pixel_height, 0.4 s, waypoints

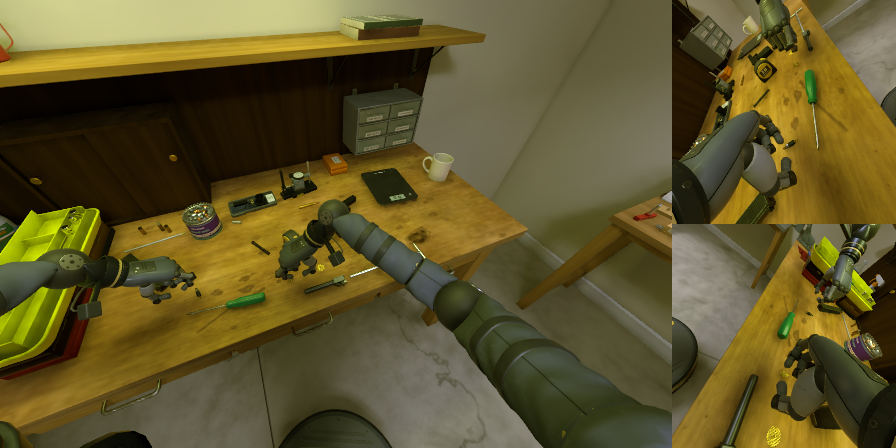R -104 573 352, 0 100 0, -97 0 -25, 11, tips 17 28 106, 18 66 108, 6 43 74, -10 40 66, -21 39 60. L -404 563 295, 0 100 0, -79 0 -62, 12, tips 17 -28 106, 17 -66 108, 6 -44 74, -10 -40 66, -21 -39 59. Head 3 46. Camera 614, 0 72 69, 100 0 0

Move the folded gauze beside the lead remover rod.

R290278000500490499499t500500500i500500500m500500500r500500499l500501499 L196288000499501500500t500500500i500500500m500500500r500500500l499500500
